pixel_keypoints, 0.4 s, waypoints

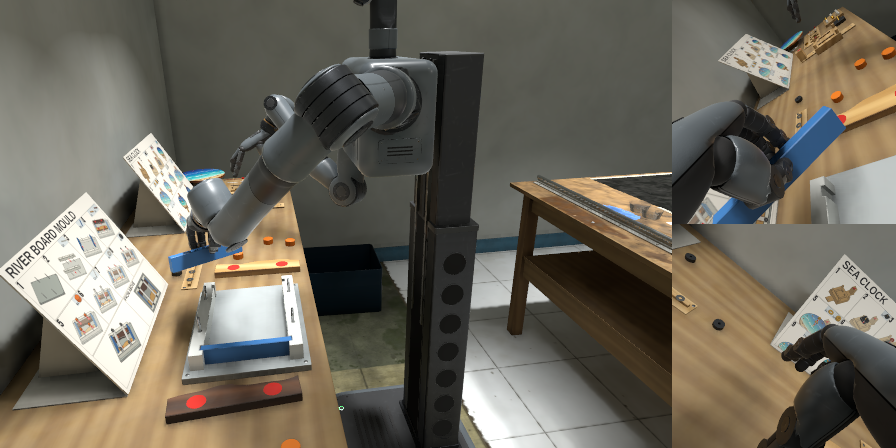R -265 -170 1547, 2 93 36, -99 7 -13, 96, tips 17 -13 122, 29 106 123, 6 107 125, -18 107 121. L -277 64 1067, -9 84 53, 44 52 -73, 7, tips 21 -55 115, 27 -81 126, 6 -75 126, -15 -71 121. Base. Camera 590, -2 -93 -36

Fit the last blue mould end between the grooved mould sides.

R414365500t500500500 L398476518404546521405539518t501479484i499512499m500510498r501509498 B500500500
